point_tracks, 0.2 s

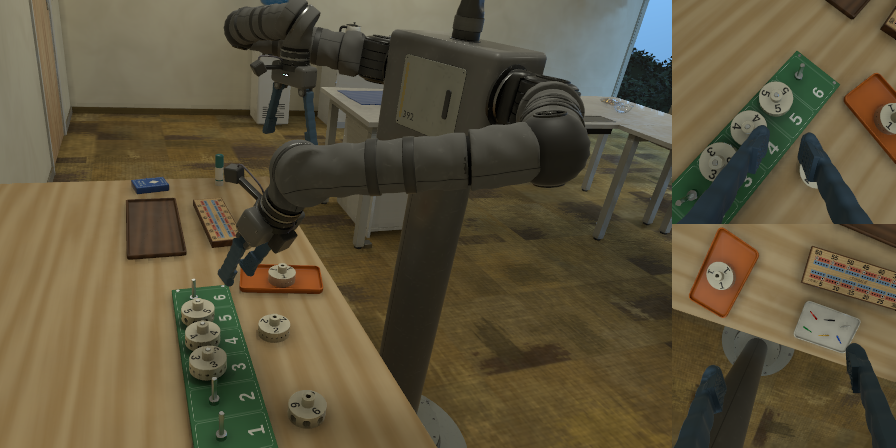R -106 -200 1199, -11 89 44, -75 -36 56, 124. L -167 78 895, -48 60 64, 62 -28 73, 32. Camera 637, 11 -89 -44
0: (292.3, 82.3, 1.146)
1: (311.5, 144.1, 1.159)
2: (267.3, 127.2, 1.239)
10: (265.1, 227.0, 0.819)
11: (248.3, 264.0, 0.914)
12: (225.4, 274.3, 0.876)

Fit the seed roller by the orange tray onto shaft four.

0: (292.3, 82.3, 1.146)
1: (311.4, 144.2, 1.159)
2: (267.2, 127.2, 1.239)
10: (276.0, 220.7, 0.822)
11: (258.8, 257.8, 0.918)
12: (236.4, 268.1, 0.881)
